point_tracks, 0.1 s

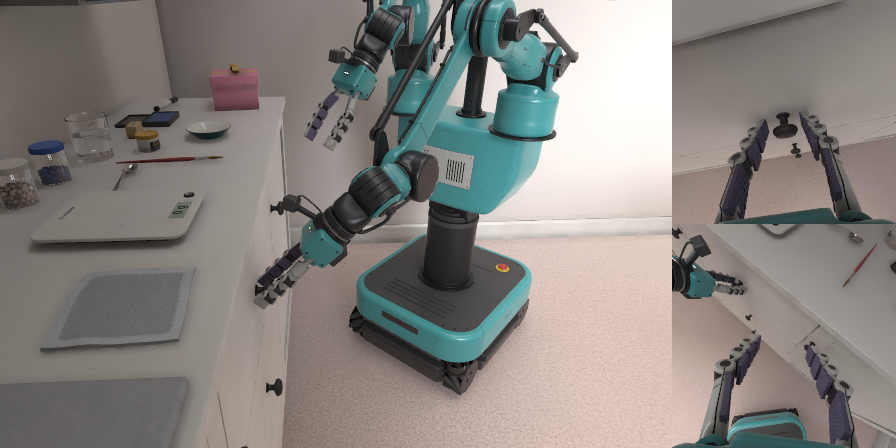R -31 -185 945, -51 86 7, -55 -39 74, 69. L -121 112 785, -71 63 30, -5 -47 88, 49. Camera 561, -1 -88 -47
0: (349.5, 85.8, 0.936)
1: (332.0, 141.0, 0.912)
2: (309.8, 130.7, 0.978)
10: (313.9, 244.3, 0.749)
11: (268.0, 275.2, 0.816)
12: (264.5, 298.7, 0.755)

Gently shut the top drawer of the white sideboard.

0: (349.1, 86.0, 0.936)
1: (331.6, 141.2, 0.912)
2: (309.4, 130.8, 0.978)
10: (315.7, 244.3, 0.750)
11: (269.6, 273.4, 0.821)
12: (265.7, 300.4, 0.751)
